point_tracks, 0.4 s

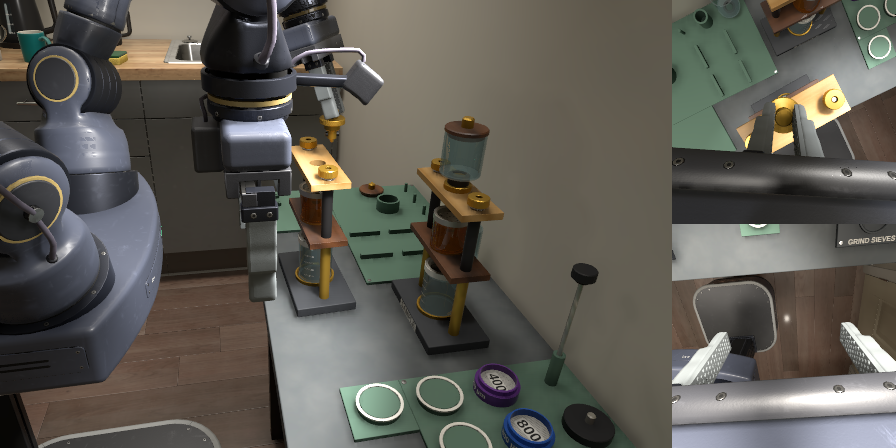R -70 20 448, -4 88 47, 22 47 -86, 110. L -4 -170 748, 29 89 36, -31 44 -84, 17. Base. Camera 503, 4 -88 -47
0: (249.7, 110.5, 0.391)
1: (248.7, 212.1, 0.503)
2: (262.1, 288.3, 0.392)
10: (306.8, 22.4, 0.706)
11: (327.9, 109.9, 0.733)
12: (336.0, 103.6, 0.764)
base: (0.000, 0.000, 0.000)

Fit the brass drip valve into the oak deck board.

0: (249.9, 110.6, 0.391)
1: (249.0, 212.2, 0.503)
2: (262.6, 288.4, 0.392)
10: (291.6, 27.7, 0.698)
11: (315.3, 114.5, 0.732)
12: (320.1, 110.9, 0.749)
